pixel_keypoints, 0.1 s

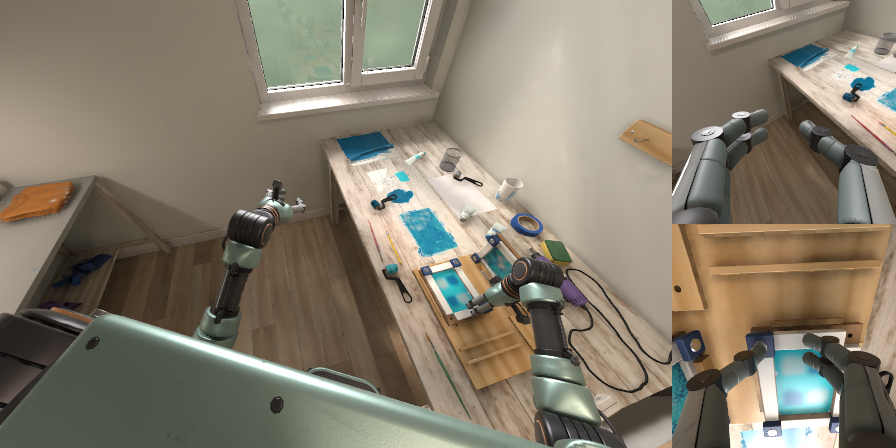R 462 263 710, -3 62 79, -96 20 -19, 40, tips 0 -28 145, 12 28 147, -12 29 147. L -141 -78 684, 16 -38 91, 95 32 -3, 34, tips 0 26 145, 12 -25 146, -12 -25 146. Base. Head 14 52. Camera 787, 0 -62 -79

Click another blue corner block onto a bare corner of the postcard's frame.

R665603512651619511633628509t500499500i500500499m500500499 L437480500462466500444456500t500500500i500499500m500500500 B500500500
